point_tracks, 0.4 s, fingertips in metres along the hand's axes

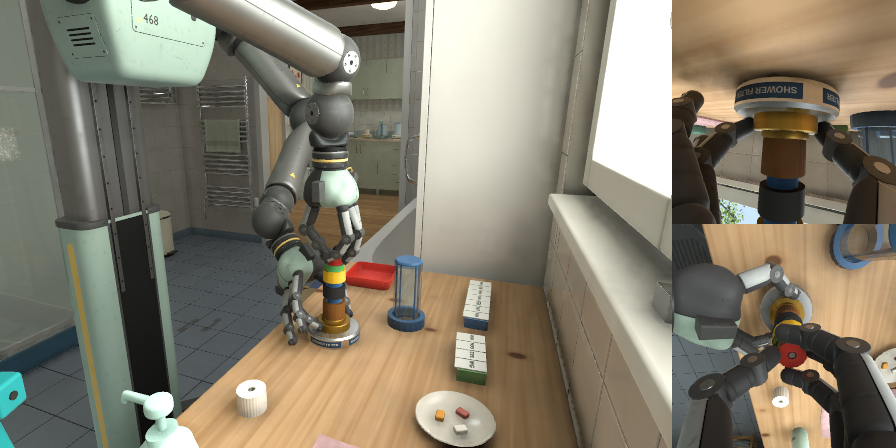R -8 50 703, 1 97 26, 92 9 -37, 21, tips 0 -12 141, 23 2 140, 0 26 147, -23 2 140. L -10 167 734, 53 75 -40, 74 -18 65, 52, tips 0 37 144, 23 -78 144, 0 -33 146, -23 -78 145. Base. Camera 385, 0 -97 -25
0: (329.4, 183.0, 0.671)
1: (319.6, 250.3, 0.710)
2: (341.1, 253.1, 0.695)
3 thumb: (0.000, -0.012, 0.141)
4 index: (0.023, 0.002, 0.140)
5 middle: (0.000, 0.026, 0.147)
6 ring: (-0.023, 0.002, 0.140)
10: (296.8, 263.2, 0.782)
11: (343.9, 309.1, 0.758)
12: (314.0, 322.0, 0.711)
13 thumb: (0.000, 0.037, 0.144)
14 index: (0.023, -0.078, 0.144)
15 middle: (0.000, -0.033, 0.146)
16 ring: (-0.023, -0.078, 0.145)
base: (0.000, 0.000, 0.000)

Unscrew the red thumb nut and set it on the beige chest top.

0: (331.0, 183.3, 0.670)
1: (326.0, 251.6, 0.703)
2: (336.8, 252.9, 0.697)
3 thumb: (0.000, 0.006, 0.133)
4 index: (0.023, 0.003, 0.142)
5 middle: (0.000, 0.002, 0.141)
6 ring: (-0.023, 0.004, 0.142)
10: (296.5, 264.7, 0.784)
11: (340.4, 312.1, 0.755)
12: (316.6, 322.4, 0.718)
13 thumb: (0.000, 0.005, 0.134)
15 middle: (0.000, 0.013, 0.125)
